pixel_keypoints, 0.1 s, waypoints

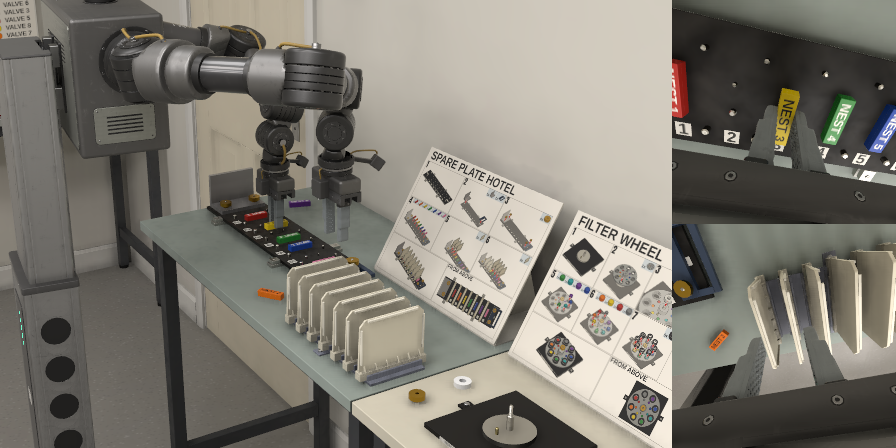R 0 13 2000, 0 93 37, 51 32 -80, 40. L -143 -7 2459, 0 93 37, 50 32 -80, 15. Base. Camera 947, 0 -93 -37

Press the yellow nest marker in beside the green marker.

R499422500491501500507516500 L439424500442498503438494498 B500500500
